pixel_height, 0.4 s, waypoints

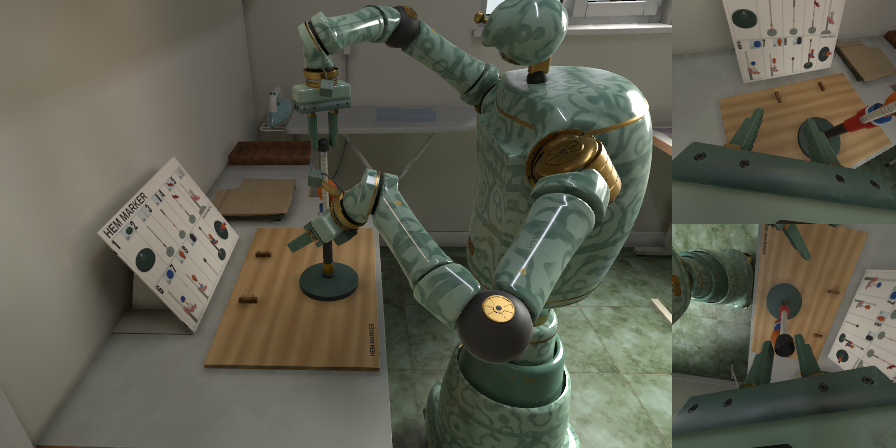R -35 327 942, 0 100 0, -93 0 -37, 31. L -75 470 783, -64 64 42, 54 0 84, 57. Base. Camera 713, -1 49 87, 100 3 0

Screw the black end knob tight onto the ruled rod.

R323141387500399499508 L304237243 B500500500
